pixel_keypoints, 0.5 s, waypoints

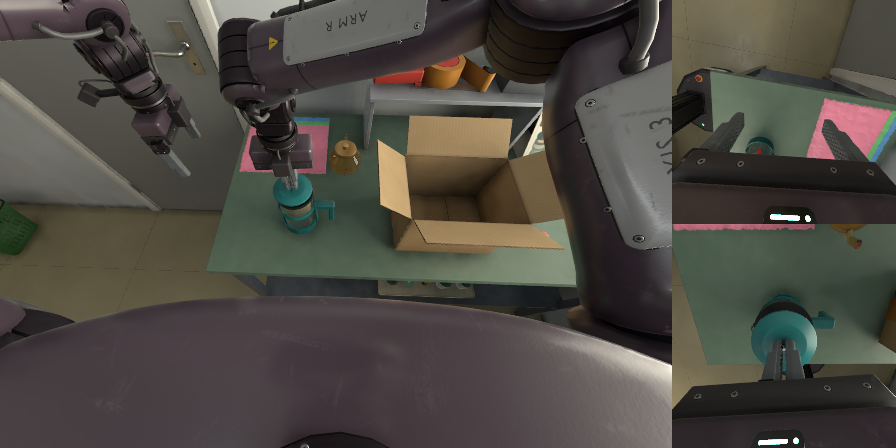R -101 -92 550, 0 46 89, 100 -4 2, 4. L -326 -161 543, 0 46 89, -5 -89 46, 102. Base. Camera 1432, 0 -46 -89

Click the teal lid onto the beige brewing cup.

R446385545452441537460441537 L317318500 B500500500
